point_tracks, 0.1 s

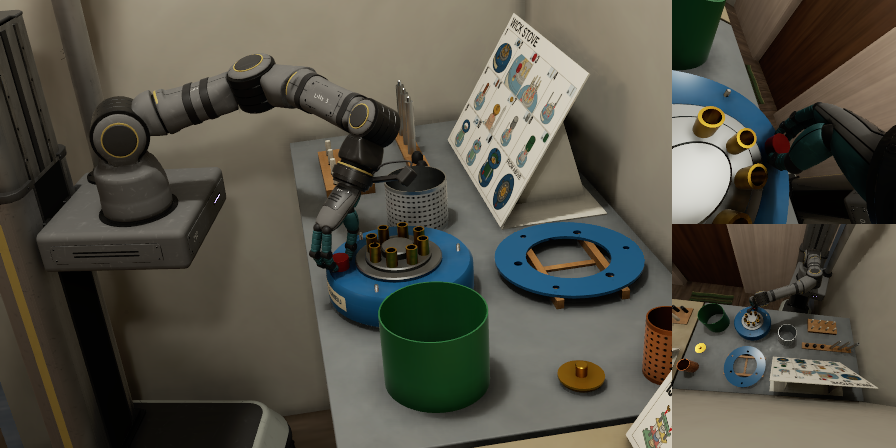R 6 55 1323, 11 88 46, -76 37 -54, 22, tips 12 22 104, 20 57 105, 5 57 105. Base. Camera 734, -10 -88 -46
0: (330.4, 188.8, 1.268)
1: (349.0, 253.3, 1.334)
2: (328.4, 264.1, 1.312)
3: (0.012, 0.022, 0.104)
4: (0.020, 0.057, 0.105)
5: (0.005, 0.057, 0.105)
base: (0.000, 0.000, 0.000)

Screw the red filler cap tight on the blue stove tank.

0: (329.8, 188.6, 1.267)
1: (344.6, 254.9, 1.330)
2: (331.6, 262.1, 1.315)
3: (0.013, 0.029, 0.103)
4: (0.019, 0.054, 0.105)
5: (0.005, 0.054, 0.104)
